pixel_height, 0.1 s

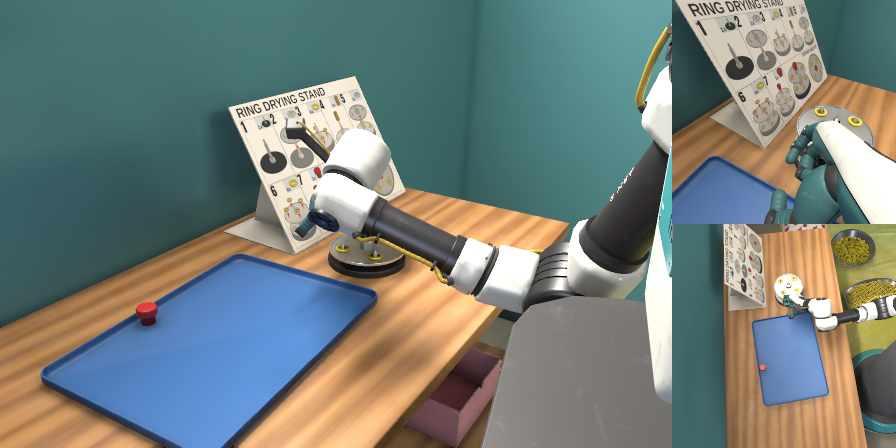R -48 390 898, -52 83 20, 35 0 94, 19, tips 17 23 107, 17 71 107, 6 44 74, -10 40 66, -21 39 59. Base. Camera 502, 0 39 92, 100 0 0

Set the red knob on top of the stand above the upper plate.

R307226112500500500510t502488512i498515514m500500499l499500500 B500500500
